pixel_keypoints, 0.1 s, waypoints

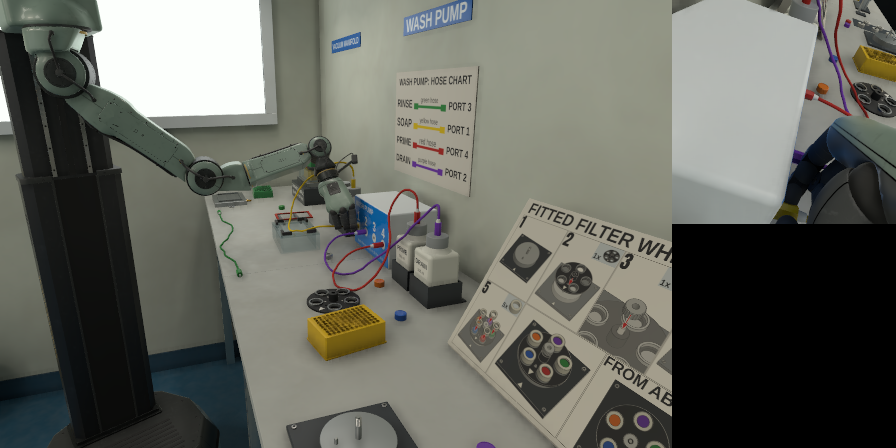R 48 20 1363, 26 86 44, 17 41 -90, 0, tips 20 42 127, 25 68 131, 8 54 76, -13 52 67. Base. Camera 458, -1 -96 -29

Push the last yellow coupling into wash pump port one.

R507454503516504506519510500t504518491i504480488m500500500r500500500 B500500500
